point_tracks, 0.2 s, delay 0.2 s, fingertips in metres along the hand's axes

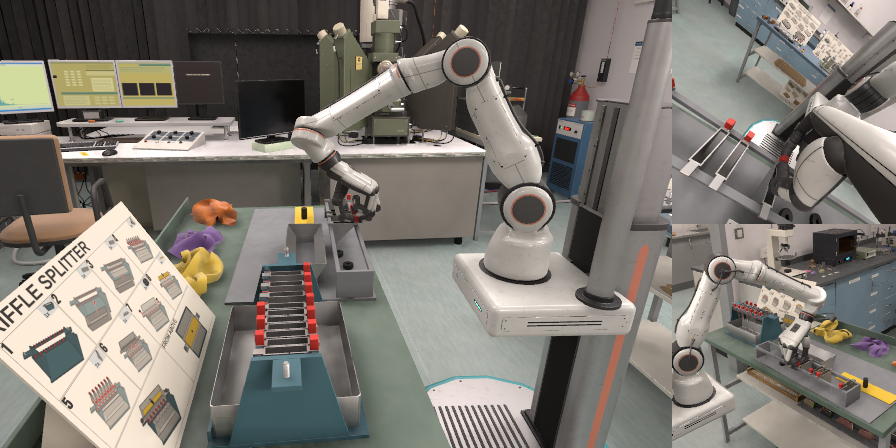R 60 0 1244, -1 94 34, 100 -2 8, 0, tips 25 51 154, 26 79 156, 9 62 94, -14 58 84, -30 58 76. Base. Camera 509, 1 -94 -35
0: (357.1, 182.2, 1.203)
1: (352.4, 222.9, 1.243)
2: (359.3, 222.8, 1.244)
3 thumb: (0.025, 0.051, 0.154)
4 index: (0.026, 0.079, 0.156)
5 middle: (0.009, 0.062, 0.094)
6 ring: (-0.014, 0.058, 0.084)
7 little: (-0.030, 0.058, 0.076)
base: (0.000, 0.000, 0.000)

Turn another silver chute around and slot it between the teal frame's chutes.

0: (357.4, 164.6, 1.184)
1: (352.6, 206.4, 1.224)
2: (359.7, 206.4, 1.226)
3 thumb: (0.026, 0.058, 0.151)
4 index: (0.028, 0.071, 0.152)
5 middle: (0.010, 0.064, 0.089)
6 ring: (-0.014, 0.060, 0.080)
7 little: (-0.031, 0.060, 0.072)
